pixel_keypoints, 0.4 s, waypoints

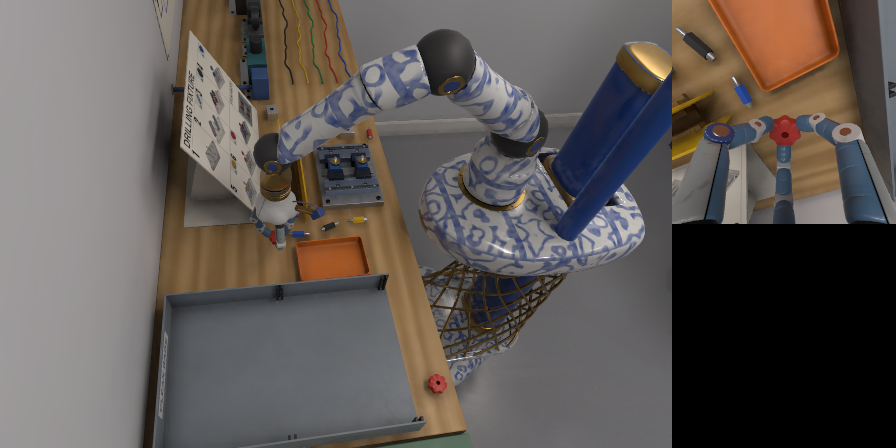R -131 25 1030, -7 61 79, -72 51 -46, 28, tips 0 -21 145, 20 12 146, -19 11 146. Base. Camera 910, 7 -60 -79

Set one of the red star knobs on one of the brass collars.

R460399507463449505457464508t500520490i474484484m526485483 B500500500
